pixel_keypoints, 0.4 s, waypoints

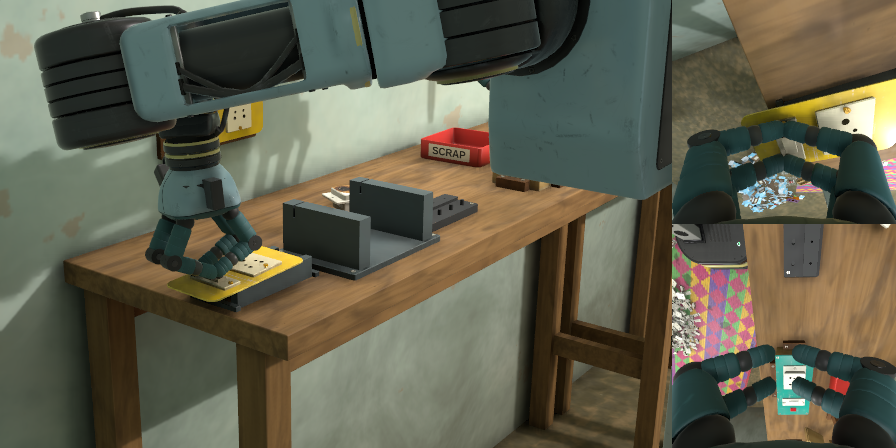R 264 -177 1501, 0 95 31, -79 -19 59, 14, tips 19 -15 109, 19 15 109, -19 15 109, -19 -15 110. L -141 65 1131, 9 96 25, 83 -21 52, 0, tips 19 5 109, 19 -7 109, -19 -5 108, -19 5 108. Base. Camera 434, 0 -95 -31

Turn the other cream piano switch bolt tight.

R681198500686322501668318499t500500500i500500500m500500500r500500500 L361429501382584500365589501t500489490i500517484m500514487r500485486 B500500500
